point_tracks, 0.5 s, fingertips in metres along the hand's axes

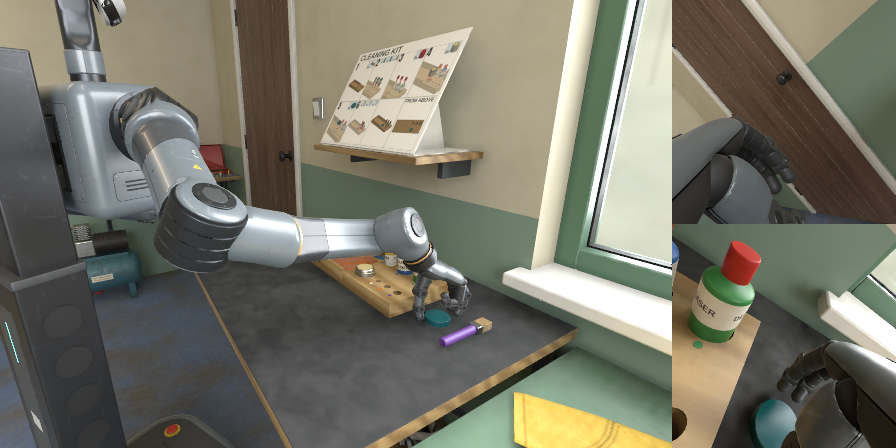R 213 181 754, 1 96 29, 95 -10 30, 64, tips 16 6 124, 27 87 125, 6 88 125, -13 41 67. L -490 -43 1275, 13 68 72, -20 73 -66, 25, tips 17 -26 123, 25 -67 124, 6 -67 124, -14 -67 121. Camera 417, -1 -96 -29
0: (440.9, 255.9, 0.719)
1: (418.7, 312.6, 0.742)
2: (453.6, 305.8, 0.767)
3 thumb: (0.016, 0.006, 0.124)
4 index: (0.027, 0.087, 0.125)
5 middle: (0.006, 0.088, 0.125)
6 ring: (-0.013, 0.041, 0.067)
10: (182.1, 185.0, 1.189)
11: (193.8, 215.3, 1.261)
12: (199.6, 206.4, 1.290)
13 thumb: (0.017, -0.026, 0.123)
14 index: (0.025, -0.067, 0.124)
15 middle: (0.006, -0.067, 0.124)
16 ring: (-0.014, -0.067, 0.121)

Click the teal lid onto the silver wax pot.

0: (440.6, 257.8, 0.721)
1: (419.5, 314.2, 0.744)
2: (452.4, 307.6, 0.768)
3 thumb: (0.016, 0.007, 0.124)
4 index: (0.027, 0.086, 0.125)
5 middle: (0.006, 0.086, 0.125)
6 ring: (-0.013, 0.040, 0.067)
10: (182.0, 185.0, 1.189)
11: (193.8, 215.3, 1.261)
12: (199.5, 206.4, 1.290)
13 thumb: (0.017, -0.026, 0.124)
14 index: (0.026, -0.068, 0.125)
15 middle: (0.006, -0.068, 0.124)
16 ring: (-0.014, -0.068, 0.121)
